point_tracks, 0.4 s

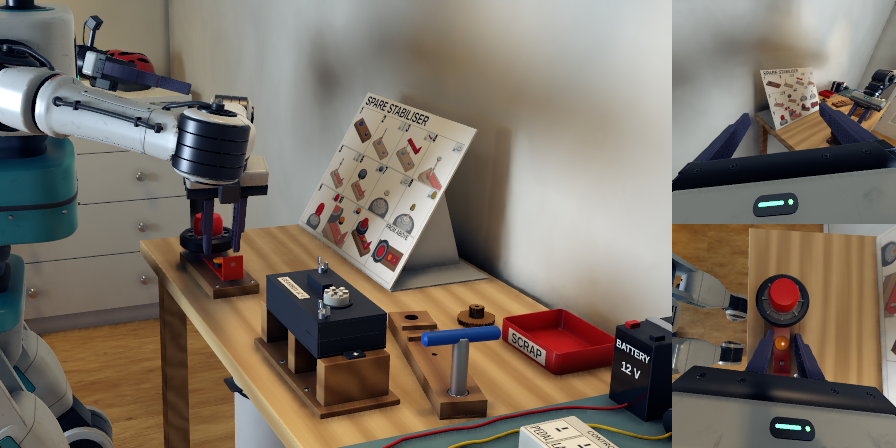R -193 33 1638, -13 76 64, 96 -6 26, 36. L -338 -284 1980, 92 28 -27, -29 2 -96, 128. Base. Camera 560, 2 -96 -28
0: (224.3, 186.8, 1.562)
1: (203.9, 243.9, 1.631)
2: (237.1, 241.7, 1.646)
10: (117.9, 69.8, 2.012)
11: (151.7, 79.2, 1.909)
12: (184.6, 87.5, 2.051)
base: (0.000, 0.000, 0.000)

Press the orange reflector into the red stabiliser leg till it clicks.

0: (224.2, 188.9, 1.562)
1: (202.4, 245.9, 1.630)
2: (238.4, 243.4, 1.647)
10: (117.8, 70.3, 2.012)
11: (151.6, 79.7, 1.909)
12: (184.5, 88.0, 2.051)
